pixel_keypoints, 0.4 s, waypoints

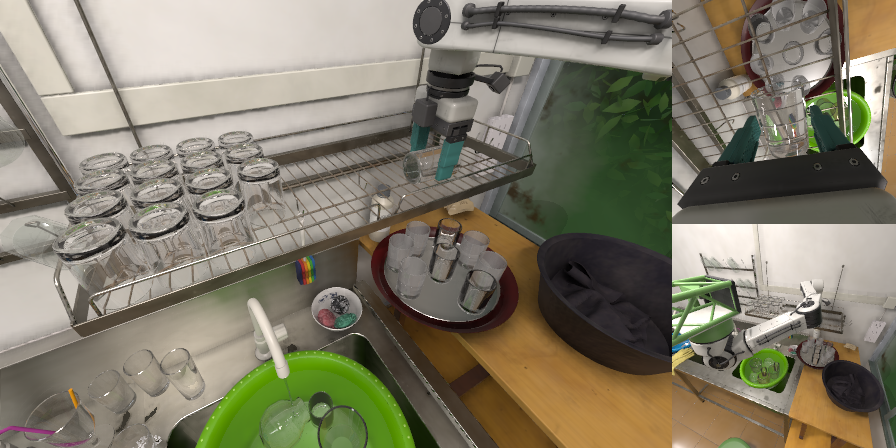R 174 -115 534, 1 75 66, 39 61 -69, 71. Base. Head -15 38. Camera 1014, 0 -79 -62

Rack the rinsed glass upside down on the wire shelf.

R584316489576392500606424497 B500500500
